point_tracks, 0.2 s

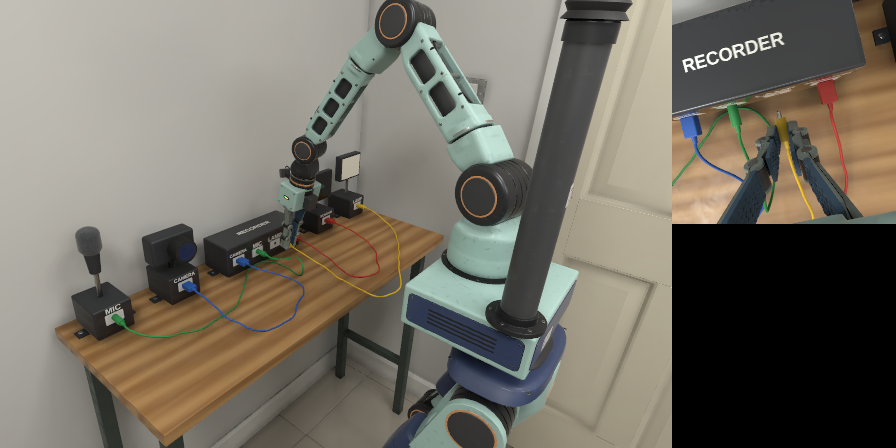R -129 44 1211, -23 82 53, 61 -30 73, 12. Base. Camera 622, 4 -91 -42
0: (296.0, 202.3, 1.147)
1: (283.7, 241.1, 1.199)
2: (291.9, 237.3, 1.222)
base: (0.000, 0.000, 0.000)

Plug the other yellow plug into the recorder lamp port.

0: (292.7, 205.5, 1.160)
1: (282.0, 242.7, 1.217)
2: (287.0, 240.3, 1.231)
